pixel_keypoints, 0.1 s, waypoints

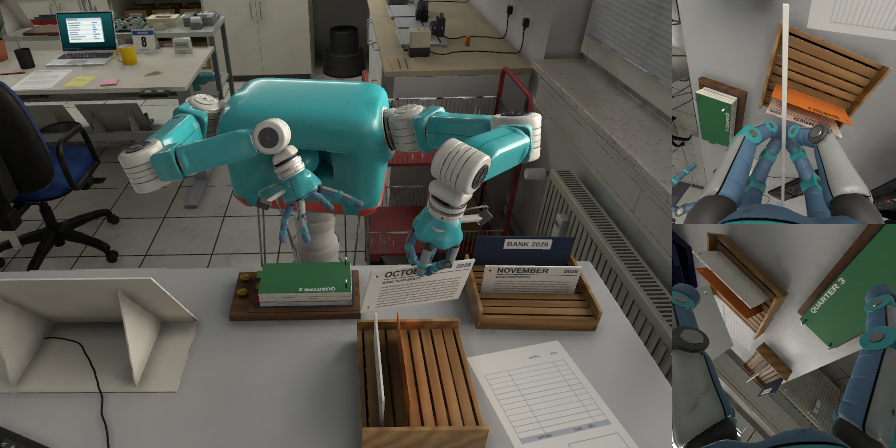R -29 7 1052, 46 86 21, 22 -34 91, 126, tips 0 -95 107, 94 0 109, 0 95 108, -96 0 108. L 157 78 898, -16 78 61, 89 38 -26, 4, tips 0 8 123, 9 0 123, 0 -9 123, -8 0 123. Base. Camera 1583, -2 -82 -57

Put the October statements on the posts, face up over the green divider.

R457432499483519490494490496i501500499m500500500r500500500 L599475520582556517574547521t500491495i485500491m500514492r515500491 B500500500
